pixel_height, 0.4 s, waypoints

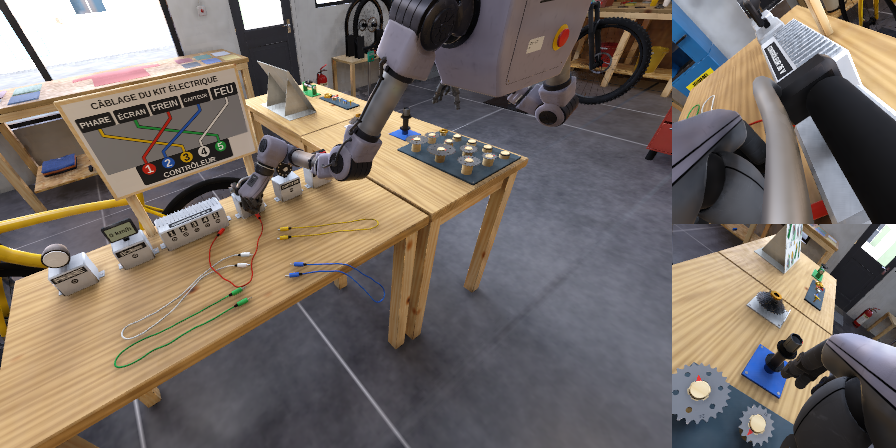R 424 458 1307, -2 100 -2, -55 0 84, 96, tips 15 -12 123, 26 105 124, 5 106 125, -16 106 122, -40 102 103. L -327 623 868, 0 100 0, 76 0 65, 0, tips 14 -41 123, 21 -50 125, 5 -50 123, -12 -43 56, -28 -40 51. Base. Camera 672, -5 63 77, 100 7 0

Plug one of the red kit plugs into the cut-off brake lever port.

L253207050501500500500t501493498i499505498m500501499r500501500l500501500 B500500500
